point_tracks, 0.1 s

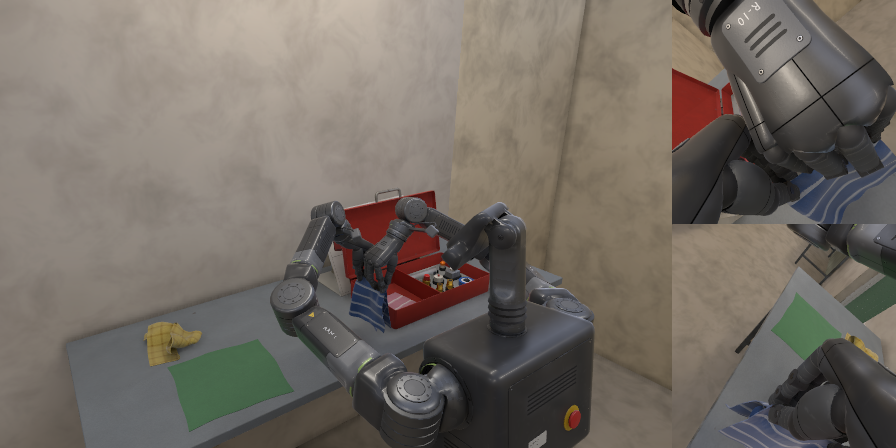R 125 170 1223, 1 94 34, -83 19 -51, 0, tips 15 39 125, 21 51 126, 4 50 126, -13 47 122, -28 49 109. L 76 147 1294, 1 94 34, -84 19 -51, 0, tips 14 -38 126, 19 -53 126, 4 -52 127, -13 -47 122, -28 -49 109. Base. Camera 782, -1 -94 -34
0: (382.5, 245.0, 1.182)
1: (384.3, 285.2, 1.228)
2: (378.4, 287.2, 1.218)
3: (0.015, 0.039, 0.125)
4: (0.021, 0.051, 0.126)
5: (0.004, 0.050, 0.126)
6: (-0.013, 0.047, 0.122)
7: (-0.028, 0.049, 0.109)
10: (362.4, 235.3, 1.254)
11: (359.0, 275.5, 1.289)
12: (364.7, 273.8, 1.299)
13: (0.014, -0.038, 0.126)
14: (0.019, -0.053, 0.126)
15: (0.004, -0.052, 0.127)
16: (-0.013, -0.047, 0.122)
17: (-0.028, -0.049, 0.109)
base: (0.000, 0.000, 0.000)

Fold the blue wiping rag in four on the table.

0: (382.5, 244.9, 1.182)
1: (384.3, 285.2, 1.228)
2: (378.5, 287.2, 1.218)
3: (0.018, 0.065, 0.115)
4: (0.020, 0.036, 0.120)
5: (0.005, 0.044, 0.122)
10: (362.4, 235.3, 1.254)
11: (359.0, 275.5, 1.289)
12: (364.6, 273.8, 1.299)
13: (0.018, -0.066, 0.115)
14: (0.020, -0.038, 0.121)
15: (0.005, -0.044, 0.122)
16: (-0.013, -0.048, 0.122)
